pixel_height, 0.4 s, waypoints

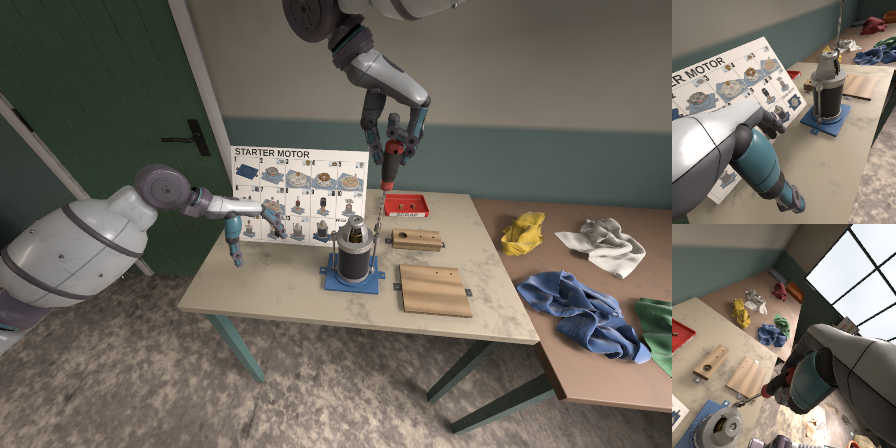R 104 225 428, 3 99 -15, 99 -5 -13, 12, tips 19 37 153, 23 81 155, 9 56 79. L -197 484 433, 23 95 -20, -66 0 -76, 111, tips 21 8 153, 34 -123 155, 9 -124 154. Base. Camera 610, 0 69 73, 100 0 0

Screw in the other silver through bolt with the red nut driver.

R392154384499391500489t507542482i508459481m500500500 L260244126500500500501t500499500i500500500m500500500 B500500500
